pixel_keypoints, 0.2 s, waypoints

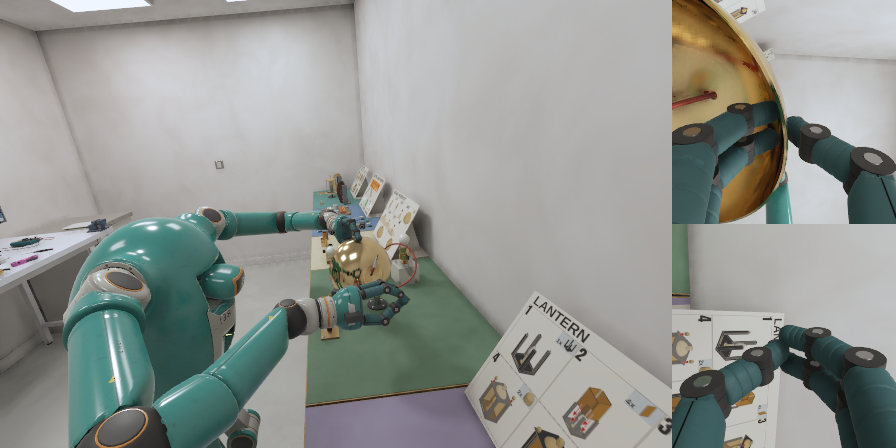R 135 160 636, 96 -9 27, -4 -98 -18, 0, tips 0 -5 145, 12 5 146, -12 4 146. L 61 44 822, 37 25 -90, -10 -95 -30, 1, tips 0 7 144, 12 -11 146, -12 -11 146. Base. Camera 643, -10 -95 -30

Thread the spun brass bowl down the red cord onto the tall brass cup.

R509630503561617505560604505t500502499i500498499m500498499 L505505500521519501522526498t500493496i500507497m500507497
